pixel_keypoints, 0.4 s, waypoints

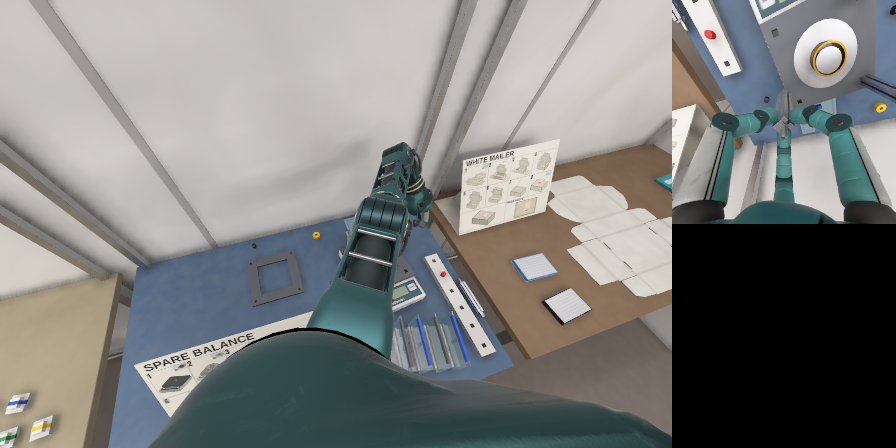R 219 -5 830, 0 58 82, -88 -39 28, 16, tips 0 -17 151, 14 8 151, -14 8 151. Base. Camera 875, 0 -59 -81

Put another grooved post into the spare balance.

R567444532562482533556483521t500510495i487495493m514490491 B500500500
